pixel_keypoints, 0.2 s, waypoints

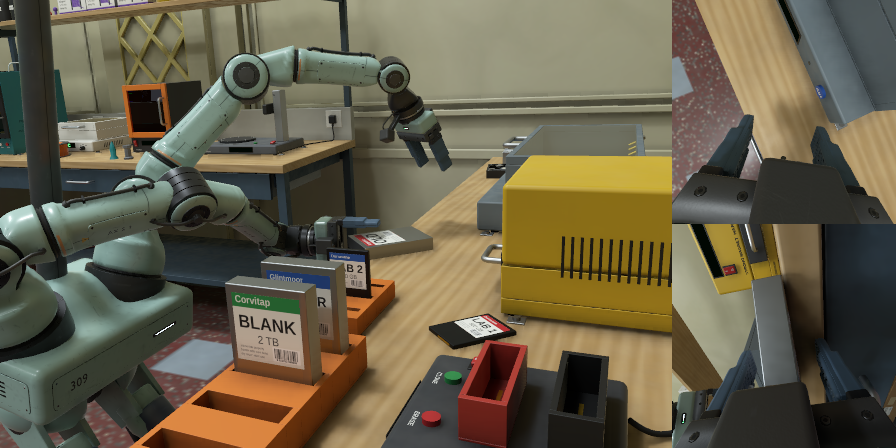R 80 38 1272, 96 2 -29, 6 96 26, 70. L 218 -140 1377, 46 76 46, 53 19 -83, 69. Camera 382, -6 -96 -26

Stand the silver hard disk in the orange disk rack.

R483523500536494500538556500 L574339500
